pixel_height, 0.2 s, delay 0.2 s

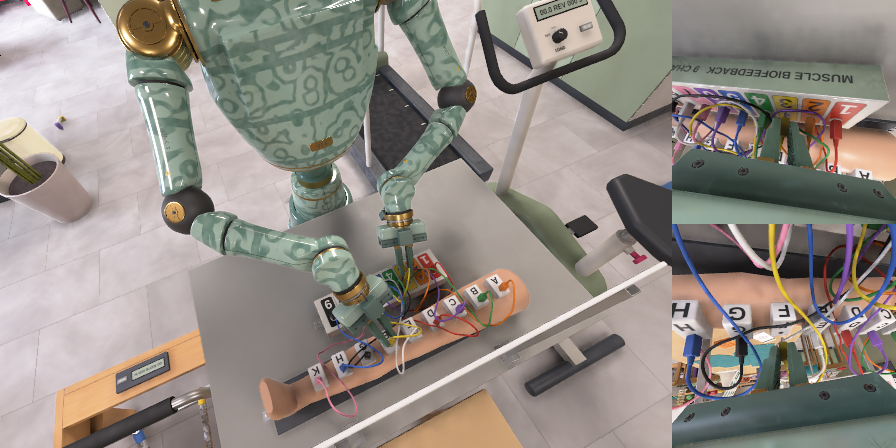R 48 673 154, 49 71 -51, 72 0 70, 11. L 114 746 333, 11 71 -70, 99 1 16, 11. Base. Camera 825, -7 84 54, 100 9 0

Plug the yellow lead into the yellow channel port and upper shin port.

R386337143500500500489 L408273077500500500489 B500500500
